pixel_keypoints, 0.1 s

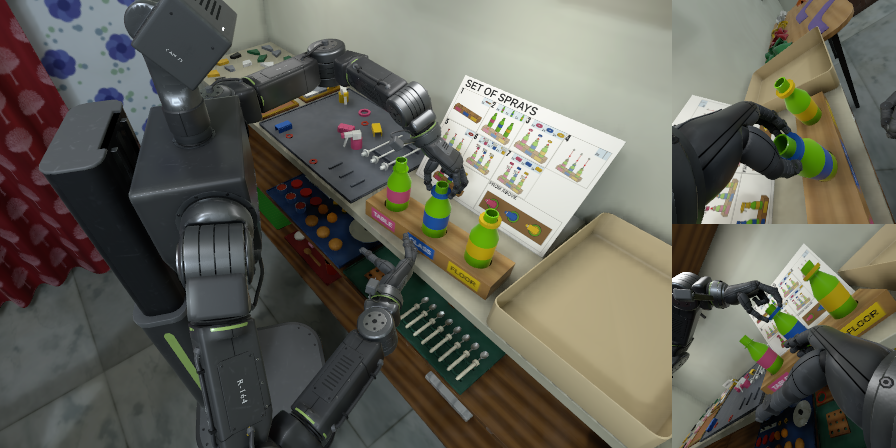R 106 45 841, -34 -66 67, 94 -27 21, 81, tips 13 -10 103, 18 89 104, 3 90 105, -11 90 102, -24 88 86. L 232 -76 869, 4 72 69, -88 -30 37, 37, tips 13 -14 104, 20 -63 106, 5 -65 105, -8 -36 47, -18 -35 42. Base. Camera 1569, -4 -70 -71

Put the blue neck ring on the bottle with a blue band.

R574594500526539500569520500t500500500i500500500 L612374495590439497618450494t500502500i500498500m500498500r500500500l500500500 B500500500
